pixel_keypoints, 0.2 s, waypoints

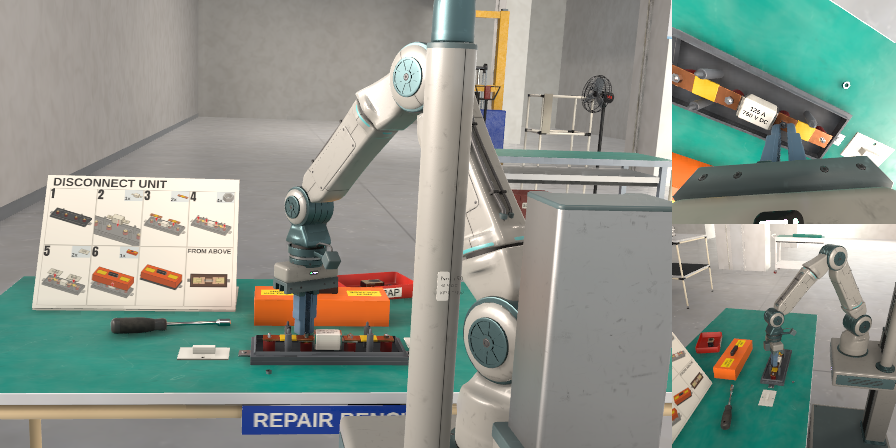R -58 187 1366, -5 98 18, -81 7 -58, 9. Base. Camera 1339, 4 -98 -18

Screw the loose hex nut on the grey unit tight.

R470556499478649502458654496 B500500500
